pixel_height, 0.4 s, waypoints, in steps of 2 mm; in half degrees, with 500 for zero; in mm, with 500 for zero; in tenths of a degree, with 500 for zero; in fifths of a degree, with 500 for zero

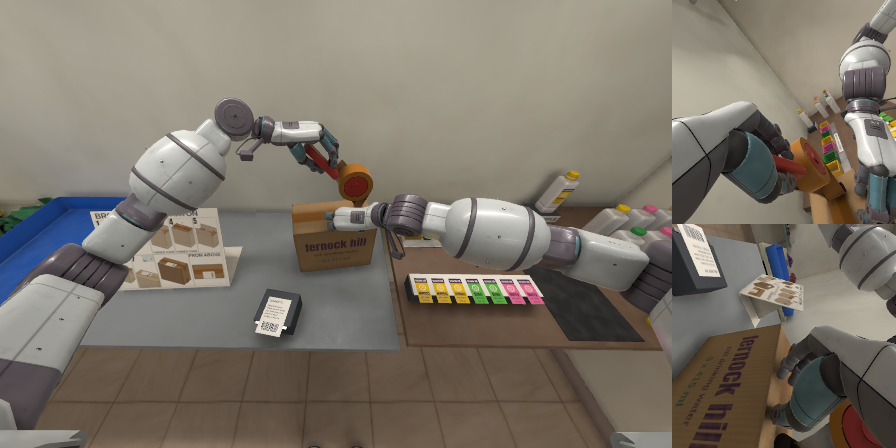R 28 522 518, -11 72 69, -99 -14 -1, 40, tips 20 28 154, 34 88 155, 9 88 154. L -29 341 574, 47 86 18, -85 50 -15, 16, tips 21 -38 153, 33 -74 154, 10 -75 154. Base. Head 0 46. Camera 1534, 0 72 70, 100 0 0

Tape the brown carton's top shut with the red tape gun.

R344224499498500500503t510498501i502500500m500500500 L302166593498500504485t500473491i497521492m499515492 B500500500 E501500
